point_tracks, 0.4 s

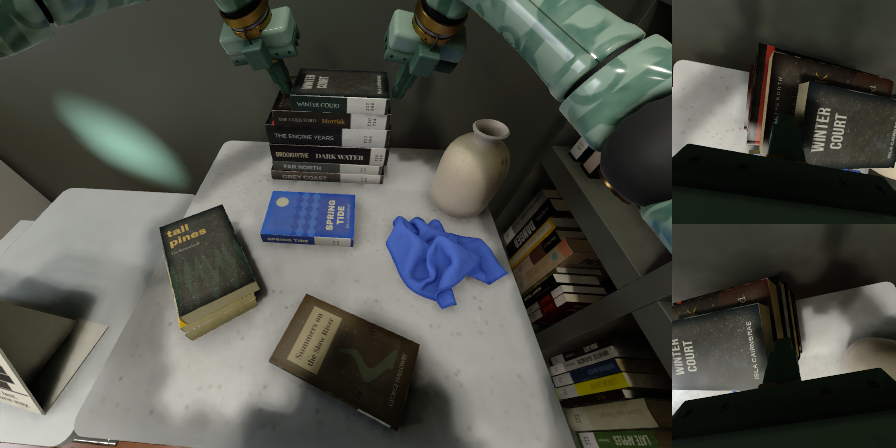R 116 -246 506, -17 27 95, 98 12 14, 0. L -95 -262 520, 24 31 92, 97 0 -25, 0. Base. Head 9 52. Camera 1188, 0 -62 -78
0: (431.3, 27.2, 0.392)
1: (393.2, 87.8, 0.504)
2: (403.5, 89.9, 0.507)
10: (251.9, 22.0, 0.410)
11: (289.6, 83.9, 0.518)
12: (279.8, 85.2, 0.523)
base: (0.000, 0.000, 0.000)
head: (0.150, 0.900)

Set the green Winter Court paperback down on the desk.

0: (419.2, 30.5, 0.397)
1: (384.1, 89.8, 0.509)
2: (394.5, 91.9, 0.512)
10: (263.5, 26.0, 0.413)
11: (298.6, 86.5, 0.521)
12: (288.8, 87.9, 0.526)
